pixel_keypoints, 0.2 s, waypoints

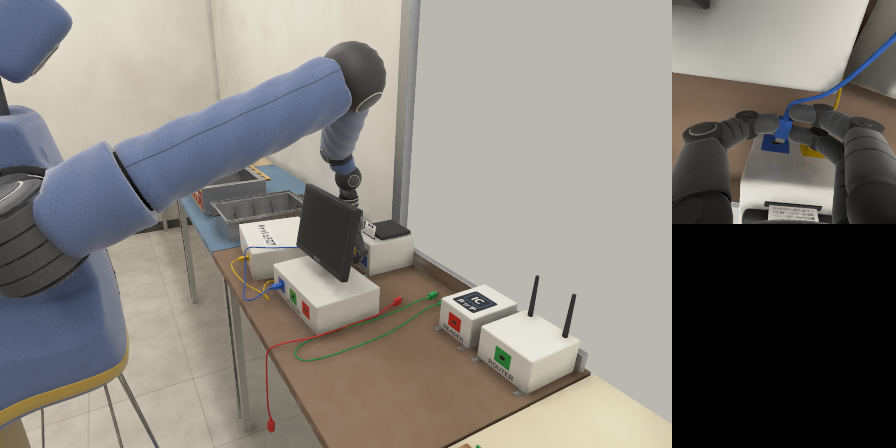R 41 108 1348, 2 92 40, -57 -32 76, 10, tips 0 -17 158, 15 15 159, -15 16 160. Base. Camera 658, 0 -93 -37

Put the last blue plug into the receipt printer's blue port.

R513507502515560505511557499t500507496i500495497m500494497 B500500500
